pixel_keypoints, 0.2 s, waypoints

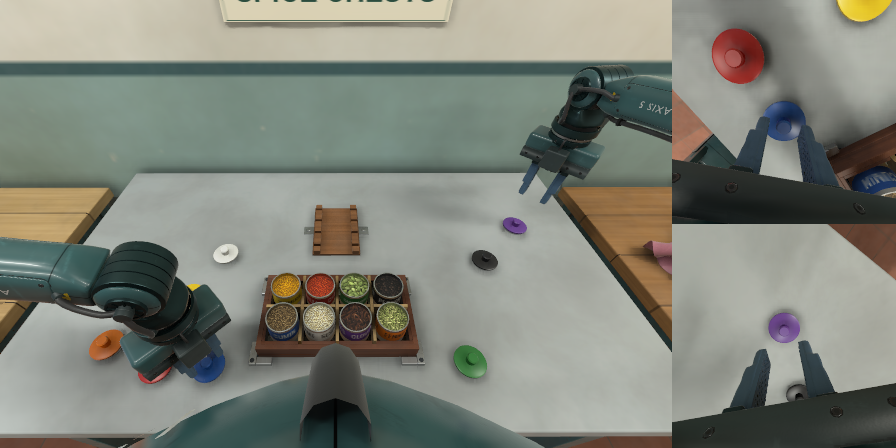R 405 -65 619, 0 69 72, 71 51 -49, 32. L -199 201 455, 0 70 72, 71 -51 50, 32. Base. Head 0 46. Camera 503, 0 -70 -72

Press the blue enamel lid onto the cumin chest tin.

R729373499684443499710460499 L341650526384685521354723523 B500500500
